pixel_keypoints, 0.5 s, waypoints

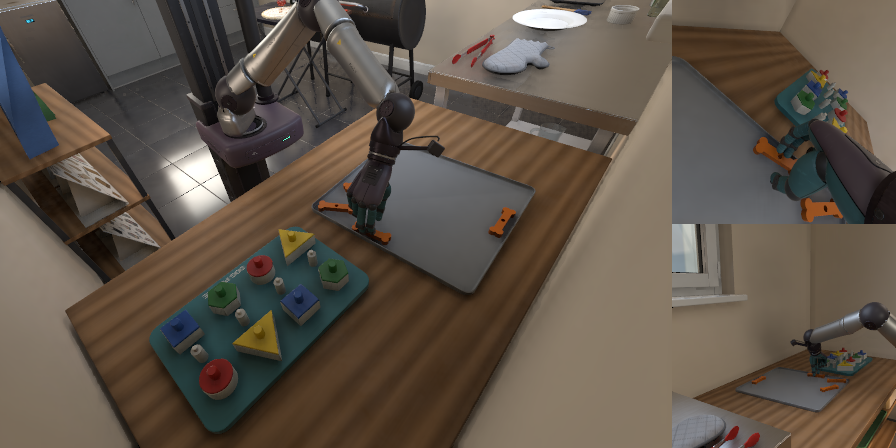R 86 -4 736, 7 69 72, -54 64 -56, 29, tips 15 25 124, 24 69 125, 7 69 126, -10 40 66, -21 39 59. Base. Camera 564, -7 -69 -72

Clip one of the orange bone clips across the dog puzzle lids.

R541425517544479512536496518t500501500i500500500m499500501r500500500l500500499 B500500500
